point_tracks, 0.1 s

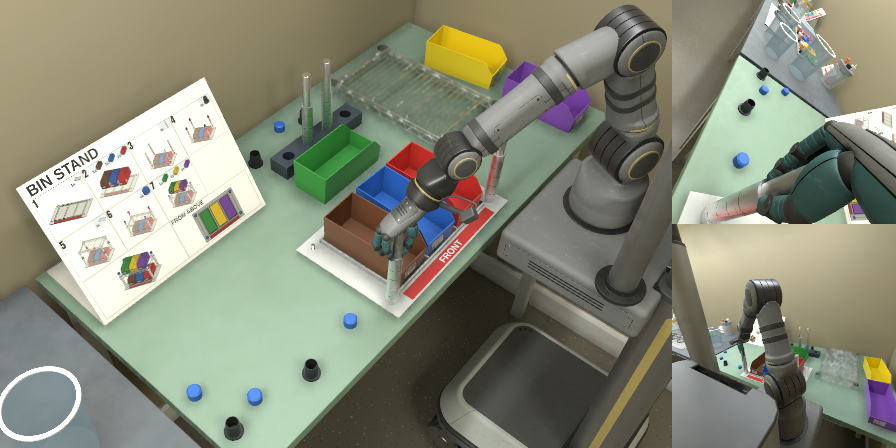R 103 52 1290, -1 66 75, -92 28 -26, 13, tips 12 20 104, 17 44 105, 3 46 105. Base. Camera 1146, 1 -67 -74
0: (398.1, 206.4, 1.200)
1: (401.2, 249.8, 1.294)
2: (384.6, 255.1, 1.286)
3: (0.012, 0.020, 0.104)
4: (0.017, 0.044, 0.105)
5: (0.003, 0.046, 0.105)
base: (0.000, 0.000, 0.000)

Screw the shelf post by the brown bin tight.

0: (397.7, 209.0, 1.210)
1: (398.9, 255.1, 1.299)
2: (387.7, 254.8, 1.300)
3: (0.014, 0.040, 0.098)
4: (0.017, 0.033, 0.100)
5: (0.004, 0.038, 0.102)
